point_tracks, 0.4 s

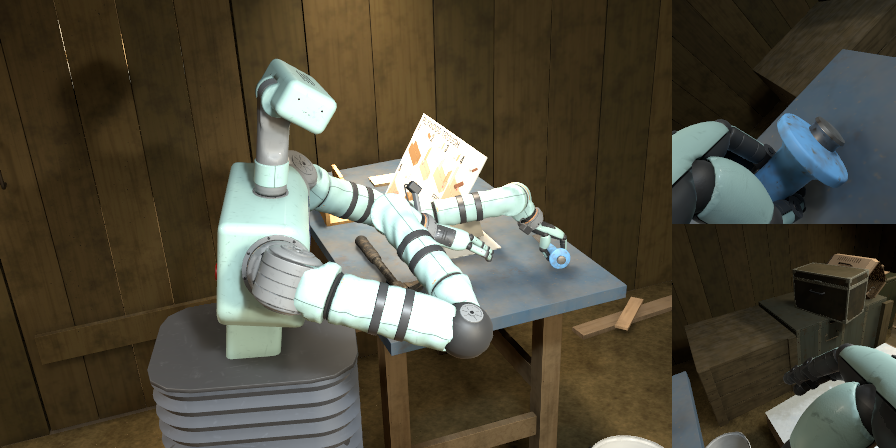R 261 48 1575, 41 30 86, 85 23 -48, 81, tips 13 -10 103, 18 89 104, 3 90 105. L 544 95 1958, 10 94 32, -98 15 -12, 0, tips 14 -37 100, 18 -45 103, 6 -40 101. Base. Camera 973, -8 -90 -42
0: (448.1, 229.0, 1.471)
1: (442.1, 240.6, 1.599)
2: (488.4, 253.0, 1.550)
3: (0.013, -0.010, 0.103)
4: (0.018, 0.089, 0.104)
5: (0.003, 0.090, 0.105)
10: (552.0, 215.5, 1.919)
11: (548.7, 261.4, 1.957)
12: (556.3, 260.2, 1.959)
13: (0.014, -0.037, 0.100)
14: (0.018, -0.045, 0.103)
15: (0.006, -0.040, 0.101)
base: (0.000, 0.000, 0.000)

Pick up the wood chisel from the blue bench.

0: (447.9, 229.1, 1.471)
1: (442.0, 240.6, 1.599)
2: (488.2, 252.9, 1.550)
10: (552.0, 215.4, 1.919)
11: (540.2, 262.6, 1.954)
12: (564.8, 258.6, 1.962)
13: (0.012, 0.007, 0.105)
14: (0.015, -0.084, 0.106)
15: (0.005, -0.036, 0.066)
